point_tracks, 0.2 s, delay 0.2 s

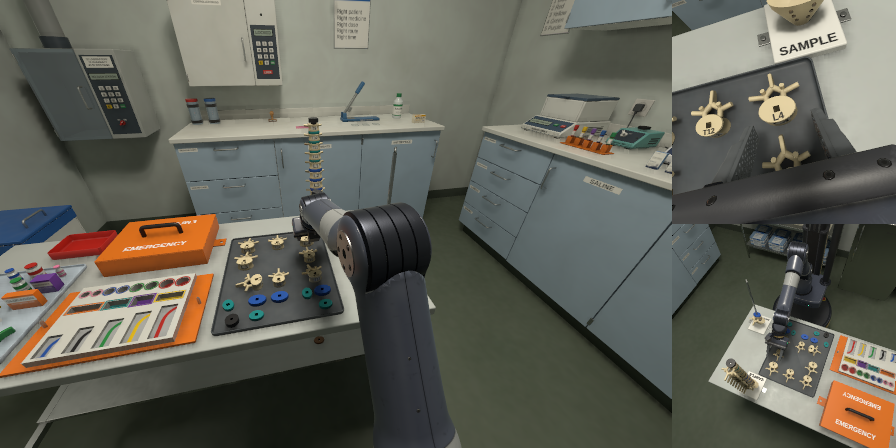R -86 37 838, -16 34 93, 97 -14 22, 60. Base. Head -12 32. Camera 540, 0 -85 -53
0: (311.6, 221.8, 0.727)
1: (296.5, 236.1, 0.829)
2: (320.7, 232.5, 0.847)
base: (0.000, 0.000, 0.000)
head: (-0.217, 0.559)

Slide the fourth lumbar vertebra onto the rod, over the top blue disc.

0: (307.6, 219.0, 0.751)
1: (293.2, 232.9, 0.854)
2: (316.7, 229.5, 0.872)
